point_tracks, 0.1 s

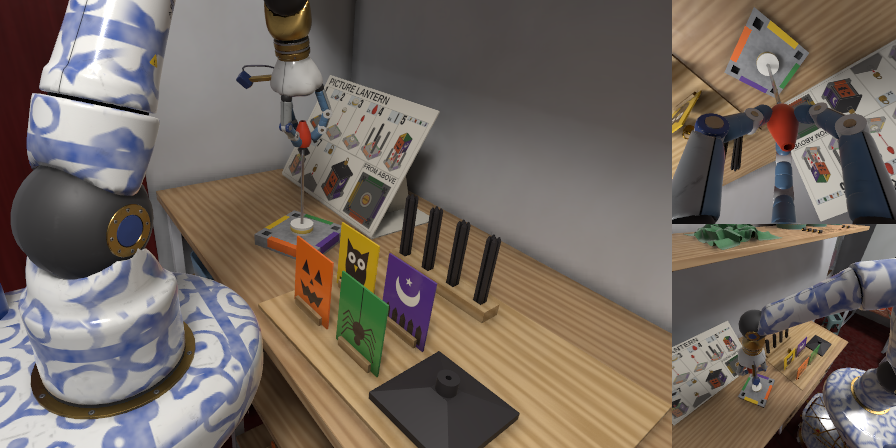R -63 -170 886, 7 78 63, 44 -59 68, 26, tips 0 -22 147, 18 10 146, -18 10 146. Base. Camera 496, 5 -89 -46
0: (294.3, 71.2, 0.811)
1: (296.0, 138.9, 0.871)
2: (307.8, 127.8, 0.902)
3: (0.000, -0.022, 0.147)
4: (0.018, 0.010, 0.146)
5: (-0.018, 0.010, 0.146)
base: (0.000, 0.000, 0.000)

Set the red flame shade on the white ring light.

0: (295.5, 73.4, 0.819)
1: (298.5, 139.2, 0.880)
2: (306.4, 132.3, 0.901)
3: (0.000, -0.015, 0.144)
4: (0.012, 0.005, 0.143)
5: (-0.010, 0.005, 0.143)
